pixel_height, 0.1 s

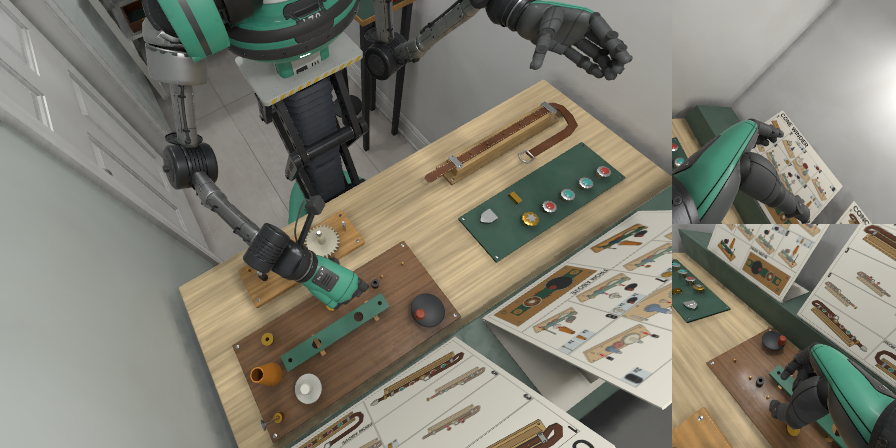R -30 659 179, 18 95 25, 79 1 -61, 19, tips 15 23 124, 15 71 125, 7 44 74, -10 40 66, -21 39 59. L 334 379 429, -10 5 -99, -99 2 10, 96, tips 15 12 123, 21 -106 124, 4 -106 125, -13 -107 122, -28 -104 102. Base. Camera 770, -9 91 41, 100 9 0

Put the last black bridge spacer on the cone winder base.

R363279106500484500499t500500500i500499500m500500500r499500500l500500500 L577060391500500500500 B500500500
